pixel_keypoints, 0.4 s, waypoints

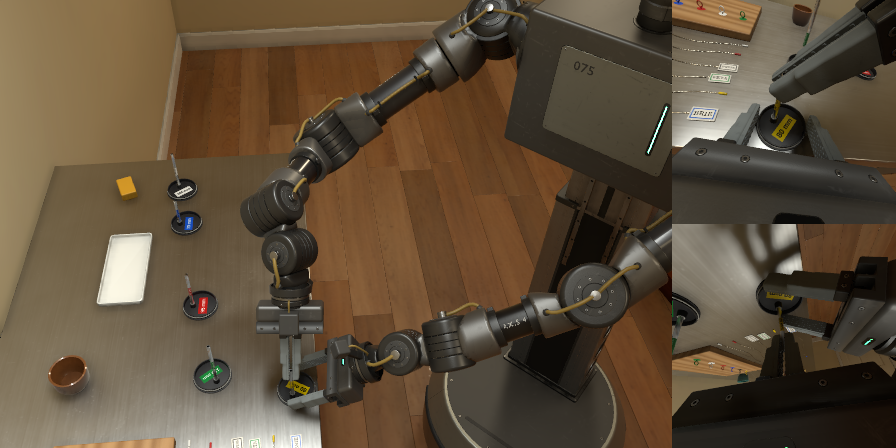R -77 251 1169, 0 99 15, 100 0 -1, 5. L -69 283 1213, -87 34 35, 1 -71 71, 66. Camera 1961, -1 -70 -71

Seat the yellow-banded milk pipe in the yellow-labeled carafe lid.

R454615498448717499460717499 L519711500462698508458781493
